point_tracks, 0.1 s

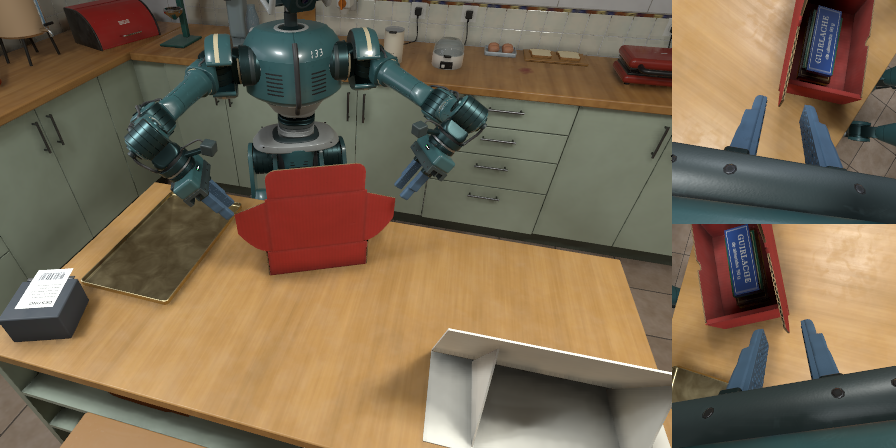R -234 -36 925, 56 58 59, 17 62 -77, 34. L 153 -81 978, -58 70 43, -17 -61 77, 34. Base. Camera 778, 0 -78 -63
0: (182.8, 169.7, 0.854)
1: (226.2, 198.9, 0.946)
2: (225.7, 213.8, 0.905)
10: (438.6, 146.5, 0.927)
11: (399.2, 181.0, 0.999)
12: (406.2, 194.2, 0.958)
base: (0.000, 0.000, 0.000)

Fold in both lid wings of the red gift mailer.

0: (194.1, 178.2, 0.872)
1: (235.6, 207.4, 0.960)
2: (235.5, 219.5, 0.927)
10: (429.4, 156.8, 0.940)
11: (391.7, 191.4, 1.008)
12: (397.1, 202.3, 0.974)
